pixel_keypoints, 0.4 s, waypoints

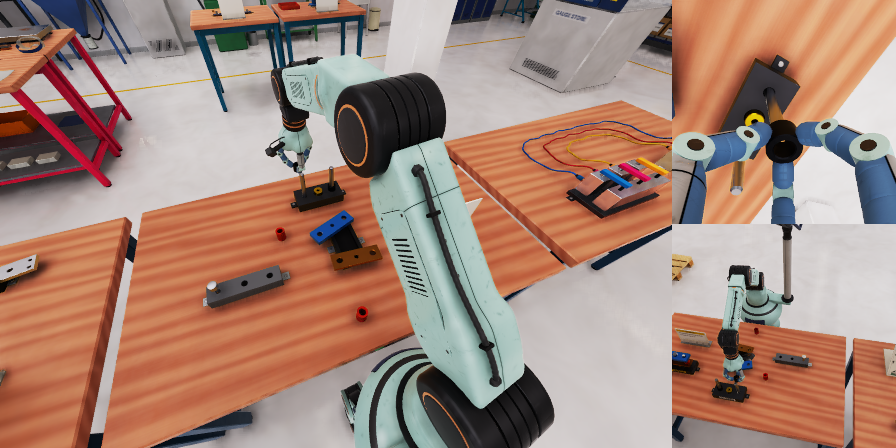R -121 -185 751, -9 49 87, -35 -83 43, 23, tips 0 -19 146, 17 9 146, -17 9 145. Base. Head -20 52. Camera 658, 0 -62 -78

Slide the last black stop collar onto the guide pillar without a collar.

R460358509464411510461401502t500515493i482490490m518489490 B500500500
